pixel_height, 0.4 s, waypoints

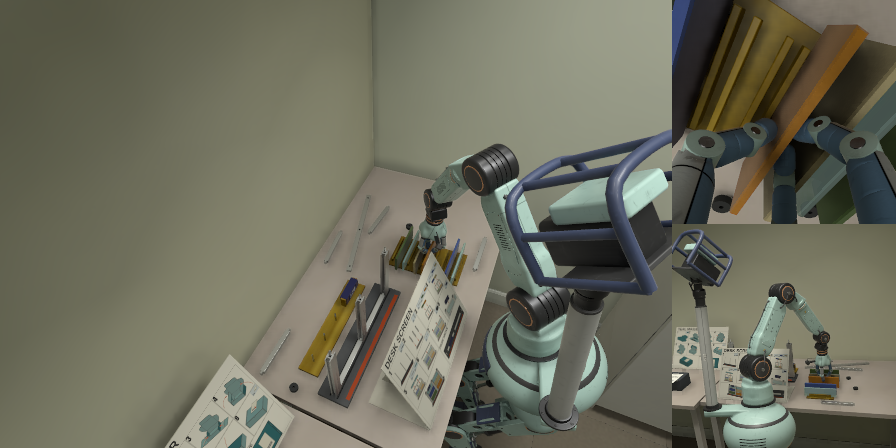R 249 1202 1013, -2 100 1, -89 -3 45, 12, tips 0 -14 147, 12 7 147, -12 7 147. Base. Camera 1266, -6 72 69, 100 8 0

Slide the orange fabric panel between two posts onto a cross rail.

R428248064500500500488t500515490i482489489m517489489 B500500500
